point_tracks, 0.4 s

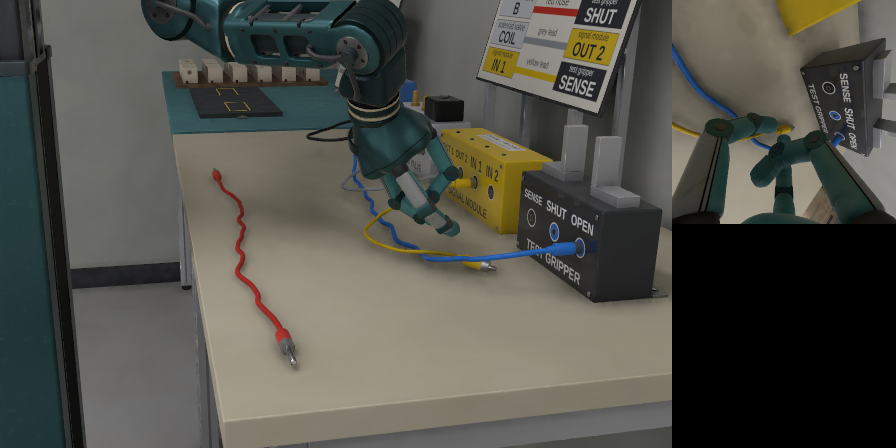R 134 -9 957, 61 75 26, 58 -21 -79, 22, tips 0 -17 146, -19 -11 99, -17 10 153. Base. Camera 1145, 1 -96 -29
0: (388.1, 137.2, 0.926)
1: (436.2, 219.5, 0.974)
2: (461.0, 211.9, 0.941)
3: (0.000, -0.017, 0.146)
4: (-0.019, -0.011, 0.099)
5: (-0.017, 0.010, 0.153)
base: (0.000, 0.000, 0.000)

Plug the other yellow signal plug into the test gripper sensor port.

0: (383.3, 138.8, 0.959)
1: (436.8, 223.2, 0.980)
2: (450.3, 216.7, 0.940)
4: (-0.018, -0.011, 0.099)
